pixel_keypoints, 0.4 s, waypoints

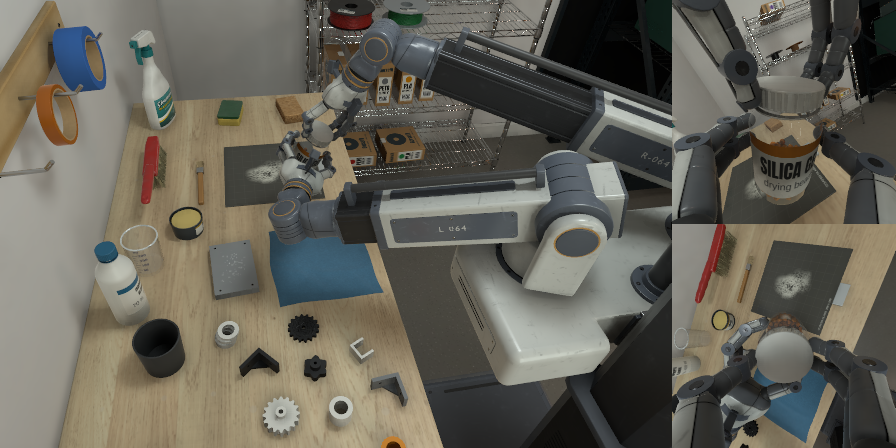R -33 -198 1032, -46 51 72, 78 -15 60, 52, tips 0 -35 145, 12 33 146, -12 34 146. L -58 -169 1067, 11 -67 73, 87 42 25, 63, tips 0 41 145, 12 -39 146, -12 -39 146. Camera 817, 4 -71 -70

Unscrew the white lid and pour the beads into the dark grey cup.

R510300499482373504486347495t500528491i500478494m500478494 L463433500486396498459375502t500470493i500522496m500522496
